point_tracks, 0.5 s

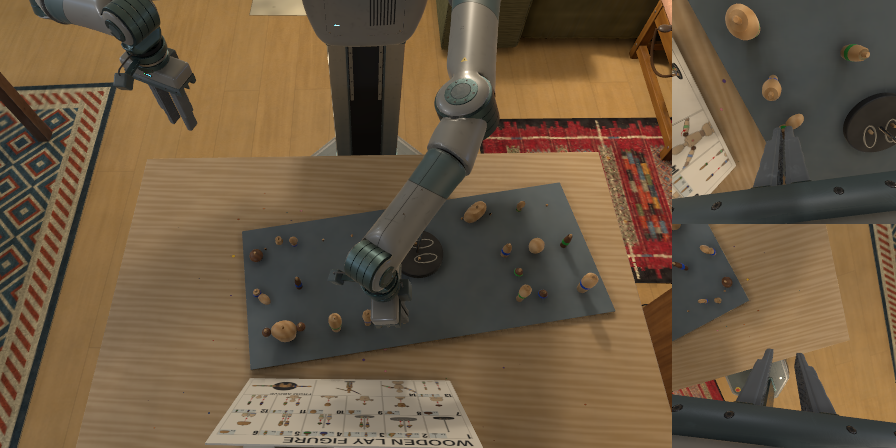R -324 -220 1060, 6 47 88, -89 -37 26, 33. L 139 192 1059, 31 47 82, 6 -88 48, 4. Base. Camera 1089, -6 -48 -88
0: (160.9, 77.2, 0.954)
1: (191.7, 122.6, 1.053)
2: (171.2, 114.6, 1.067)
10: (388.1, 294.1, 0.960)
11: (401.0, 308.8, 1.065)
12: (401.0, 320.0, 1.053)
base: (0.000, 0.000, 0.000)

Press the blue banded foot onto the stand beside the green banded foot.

0: (186.0, 140.8, 0.958)
1: (213.8, 178.9, 1.058)
2: (195.8, 171.3, 1.070)
10: (373.3, 251.6, 0.941)
11: (388.2, 274.5, 1.042)
12: (386.2, 283.3, 1.033)
base: (0.000, 0.000, -0.001)
